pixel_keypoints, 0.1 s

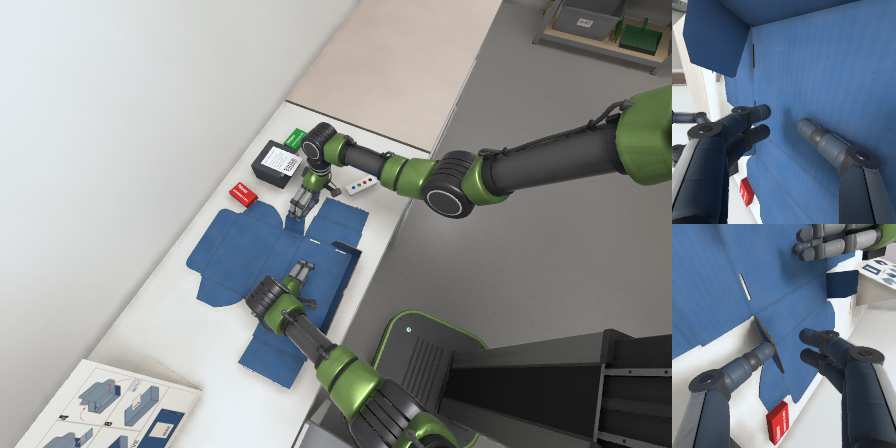R -102 -29 922, -41 84 36, -42 18 -89, 25, tips 0 -19 144, 12 24 146, -12 24 146. L -86 141 901, 34 -35 87, -26 86 44, 26, tips 0 21 145, 12 -22 147, -12 -21 147. Base. Camera 903, -4 -42 -91

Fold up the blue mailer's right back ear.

R472439498463494494455498483t500494502 L451608515469589520474558504t500533502i500500500m500500500 B500500500
